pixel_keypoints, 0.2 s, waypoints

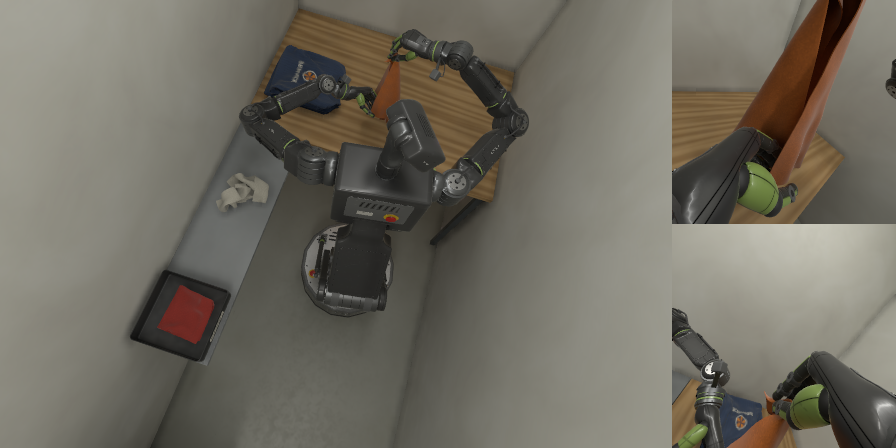R 189 -558 1201, -55 0 84, -66 -62 -43, 0, tips 15 39 125, 22 51 126, 3 46 125, -13 47 122, -28 49 110. L 153 -438 1410, 58 74 34, -67 67 -31, 18, tips 15 -30 124, 21 -63 125, 4 -64 125, -13 -64 121, -28 -66 109. Base. Camera 1412, 7 -35 -93

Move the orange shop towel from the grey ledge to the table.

R582225500557252500554245500t505537481i497478489m503491494r500501500l500500500 L521292500536335501540328498t500498500i500502500m500503500r500502500l500503500 B500500500
